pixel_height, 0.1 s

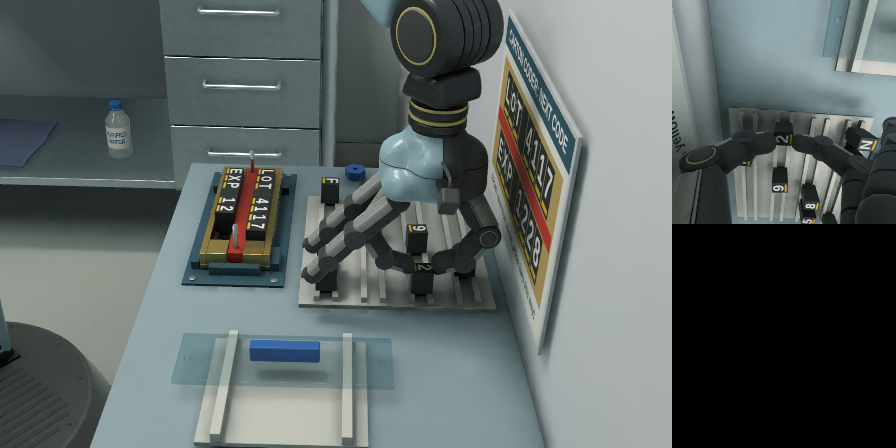R 109 531 782, -1 100 -1, -100 -1 -1, 18, tips 0 -21 158, 30 124 158, 0 19 160, -30 124 157. Base. Camera 572, 1 52 85, 100 -2 0

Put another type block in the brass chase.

R422267042500500500484t500502499i500492506m500497498r500493506 B500500500
